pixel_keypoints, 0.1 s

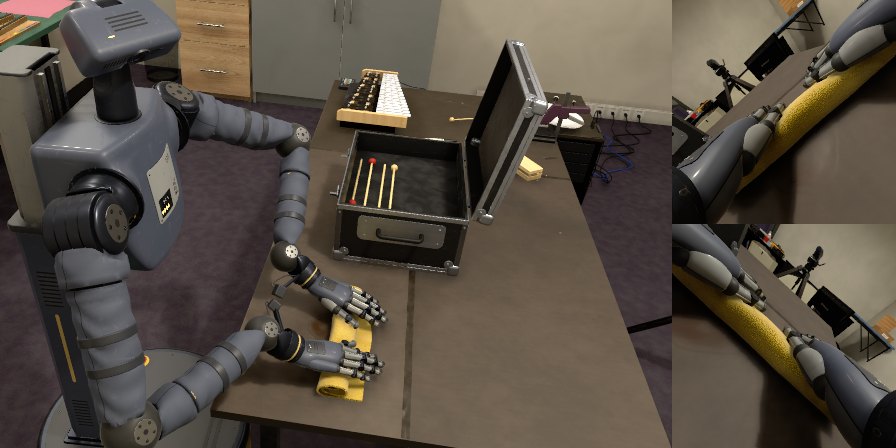R -3 334 1321, 22 78 59, 97 -24 -5, 28, tips 56 104 75, 27 141 101, 5 153 102, -18 145 97, -40 123 85. L 16 247 1449, 21 86 47, -93 2 38, 30, tips 56 -103 75, 27 -143 97, 4 -153 102, -18 -145 97, -40 -123 85. Base. Camera 1608, 6 -82 -57

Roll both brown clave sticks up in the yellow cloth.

R492678503492737501516728501t502497503i500501498m500500500r500500500l500500500 L501597503500656505522657503t499501503i500500500m500501501r500500500l500501500
